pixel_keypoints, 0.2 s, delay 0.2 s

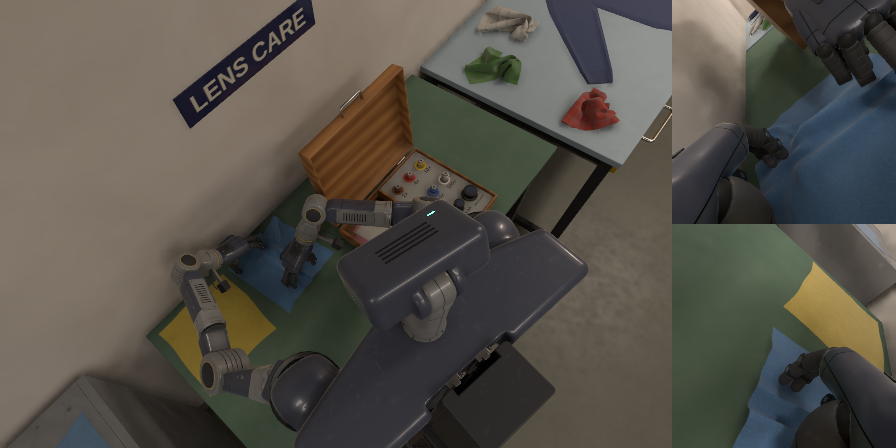R -98 147 1316, 10 48 87, -66 69 -30, 76, tips 15 2 125, 23 92 126, 6 94 125, -10 41 65, -21 39 59. L -263 105 1348, 24 32 92, -62 78 -11, 82, tips 15 2 124, 24 -95 125, 6 -95 126, -10 -40 66, -21 -39 59. Base. Camera 1224, -11 -47 -87

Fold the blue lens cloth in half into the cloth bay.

R458546497476554495456586498t500500500i500500500m500499500l500500500 L395534498402571498424529498t503506499i501500500m500500500r500500500l500500500 B500500500
